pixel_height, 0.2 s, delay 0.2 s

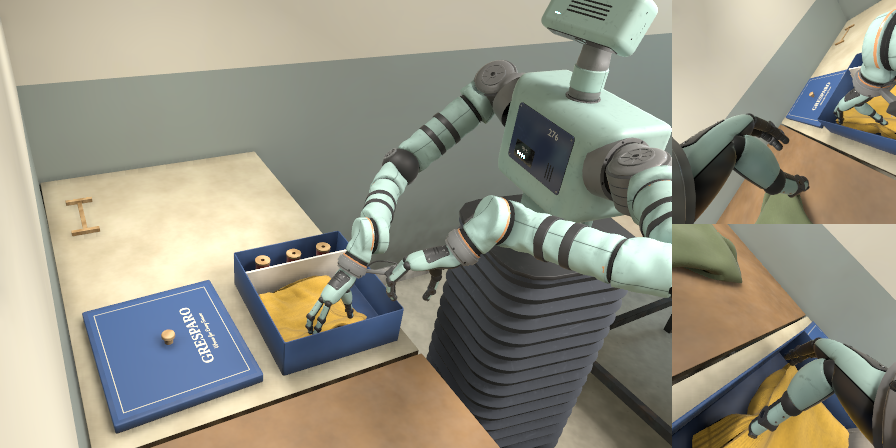R 63 846 906, 1 100 -9, -77 -4 -63, 81, tips 13 -10 103, 18 89 104, 3 90 105. L 186 651 784, -14 99 -1, 98 14 12, 49, tips 12 -9 105, 18 -70 105, 3 -70 105. Base. Camera 923, 5 55 83, 100 -8 0

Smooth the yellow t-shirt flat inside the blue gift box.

R340318082498500498500t500500500i500500500m500500500 L409292272500500500501t500500500i500500500
